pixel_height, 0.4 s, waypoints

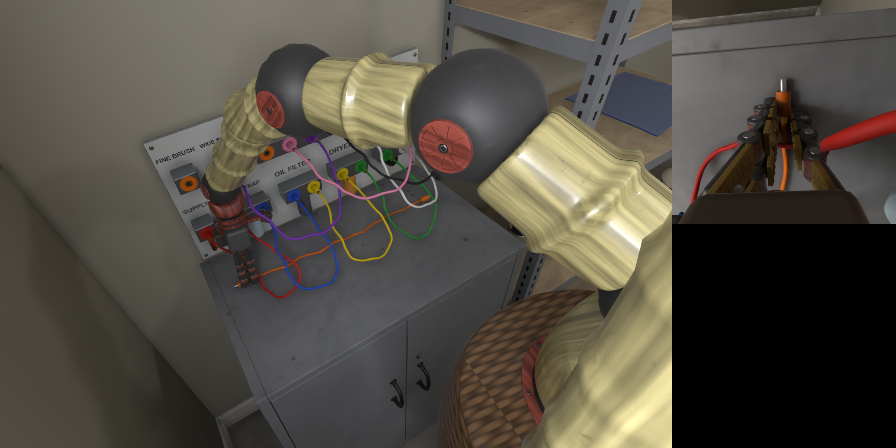R -316 761 639, -5 99 -10, -46 7 88, 12. Base. Camera 781, -8 68 73, 99 11 0

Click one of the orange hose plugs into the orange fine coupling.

R248278038500500500495 B500500500
